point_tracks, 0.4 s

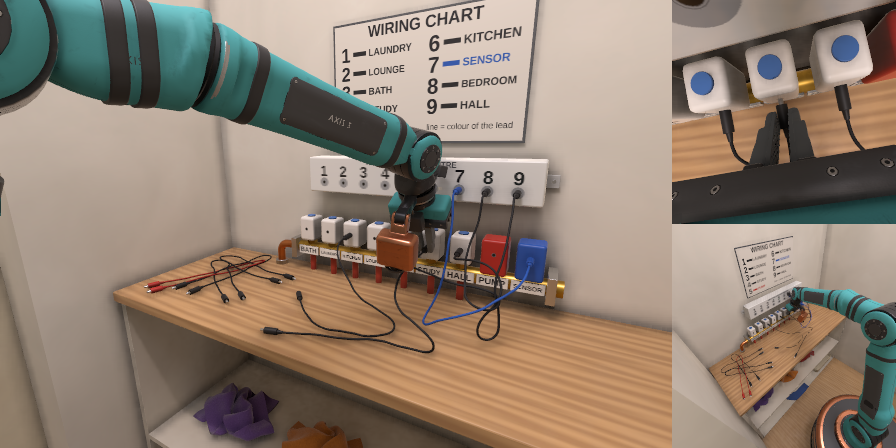R 188 44 766, 26 75 61, 86 11 -50, 12. Camera 366, -2 -97 -25
0: (417.4, 198.9, 0.693)
1: (417.3, 243.0, 0.774)
2: (432.1, 245.0, 0.758)

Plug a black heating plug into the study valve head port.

0: (419.0, 198.5, 0.701)
1: (421.4, 242.2, 0.780)
2: (430.6, 243.5, 0.770)
